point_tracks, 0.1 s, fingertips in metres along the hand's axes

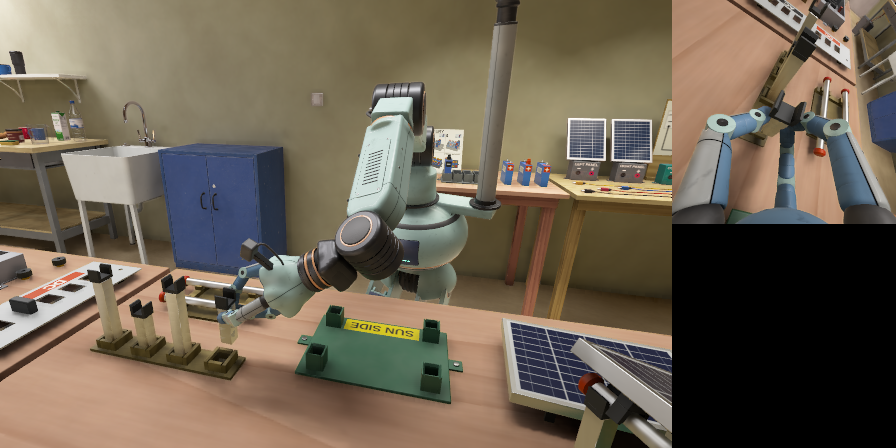R -164 136 572, -84 42 35, 23 -29 93, 13, tips 0 -22 147, 7 8 142, -6 8 142. Base. Camera 416, 1 -95 -32
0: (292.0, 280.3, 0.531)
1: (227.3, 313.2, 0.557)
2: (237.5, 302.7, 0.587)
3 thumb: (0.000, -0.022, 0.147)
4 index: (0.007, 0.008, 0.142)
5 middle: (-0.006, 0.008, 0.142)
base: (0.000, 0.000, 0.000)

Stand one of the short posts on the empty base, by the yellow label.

0: (317.6, 263.2, 0.548)
1: (255.9, 295.0, 0.580)
2: (261.2, 289.3, 0.599)
3 thumb: (0.000, 0.002, 0.134)
4 index: (0.007, -0.008, 0.138)
5 middle: (-0.006, -0.010, 0.137)
